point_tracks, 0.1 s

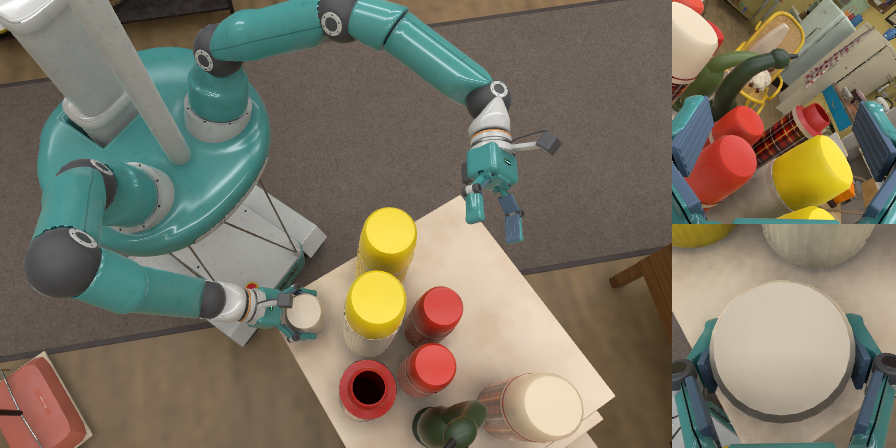R -53 188 1071, 79 22 57, 0 93 -37, 76. L 238 13 771, -6 93 -36, -73 -29 -62, 96. Camera 1094, -1 -37 -93
0: (258.6, 306.5, 1.003)
1: (309.8, 291.3, 1.089)
2: (309.1, 337.5, 1.053)
10: (490.9, 160.3, 0.815)
11: (472.9, 220.5, 0.735)
12: (514.8, 242.3, 0.807)

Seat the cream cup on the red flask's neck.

0: (258.2, 306.5, 1.001)
1: (309.5, 293.4, 1.085)
2: (308.9, 335.4, 1.053)
10: (490.9, 160.3, 0.815)
11: (472.8, 220.4, 0.735)
12: (514.8, 242.2, 0.807)
